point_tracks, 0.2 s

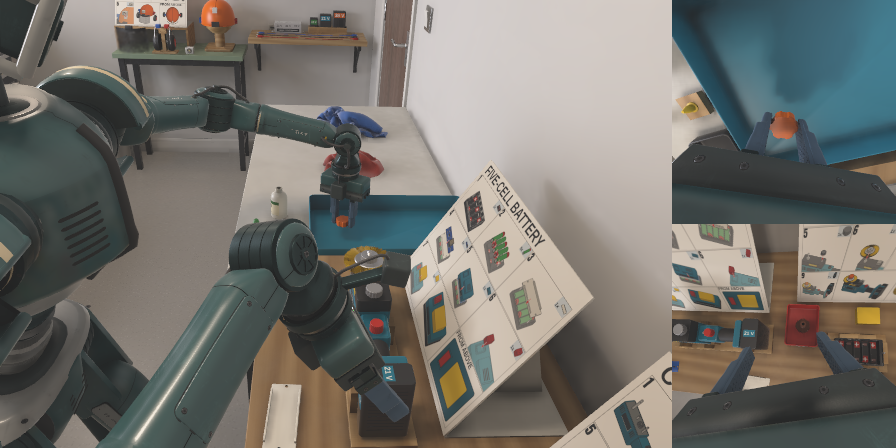R 46 165 573, 48 66 58, 30 49 -81, 88. L 18 -10 1278, -4 86 51, 89 26 -38, 34. Base. Camera 1511, 4 -86 -51
0: (323.3, 312.0, 0.504)
1: (360.2, 339.9, 0.617)
2: (396.6, 411.6, 0.529)
10: (344.6, 174.5, 1.217)
11: (352.3, 221.7, 1.268)
12: (332.7, 216.0, 1.288)
base: (0.000, 0.000, 0.000)

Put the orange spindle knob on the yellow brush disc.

0: (323.4, 312.2, 0.504)
1: (360.3, 340.0, 0.617)
2: (396.7, 411.7, 0.529)
10: (348.3, 171.9, 1.153)
11: (349.8, 219.5, 1.212)
12: (341.6, 217.9, 1.217)
